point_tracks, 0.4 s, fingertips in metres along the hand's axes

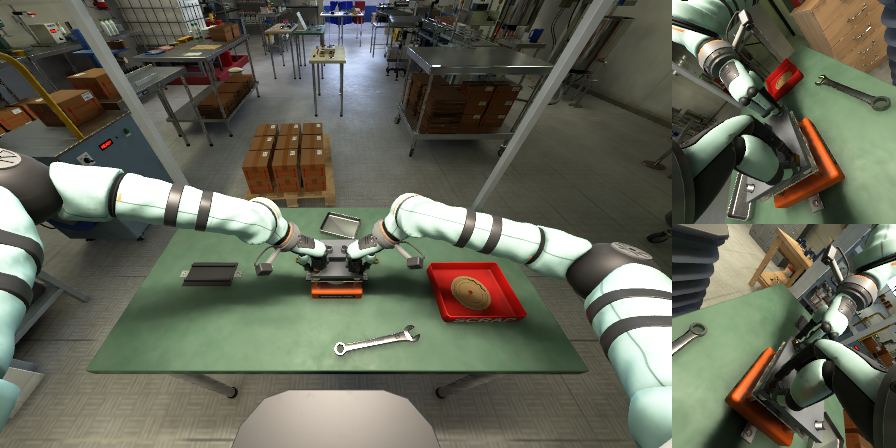R 54 111 553, 1 69 72, -100 -2 3, 4, tips 10 27 104, 15 51 105, 6 37 55. L -51 109 555, 0 69 73, -98 15 -14, 4, tips 13 -28 104, 13 -52 105, 6 -37 55. Base. Head 0 42. Camera 599, 0 -69 -73
0: (360.7, 236.7, 0.466)
1: (361.9, 268.1, 0.553)
2: (352.2, 267.9, 0.553)
3 thumb: (0.010, 0.027, 0.104)
4 index: (0.015, 0.051, 0.105)
5 middle: (0.006, 0.037, 0.055)
10: (310.8, 235.8, 0.468)
11: (309.7, 267.8, 0.554)
12: (319.2, 266.1, 0.557)
13 thumb: (0.013, -0.028, 0.104)
14 index: (0.013, -0.052, 0.105)
15 middle: (0.006, -0.037, 0.055)
base: (0.000, 0.000, 0.000)
head: (0.001, 0.734)

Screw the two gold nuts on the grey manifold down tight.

0: (360.8, 236.4, 0.467)
1: (361.0, 269.0, 0.552)
2: (353.4, 266.1, 0.557)
3 thumb: (0.016, 0.043, 0.099)
4 index: (0.016, 0.036, 0.100)
5 middle: (0.006, 0.038, 0.053)
10: (310.6, 235.8, 0.469)
11: (310.5, 266.7, 0.556)
12: (318.4, 268.0, 0.554)
13 thumb: (0.014, -0.042, 0.100)
14 index: (0.015, -0.038, 0.100)
15 middle: (0.006, -0.038, 0.053)
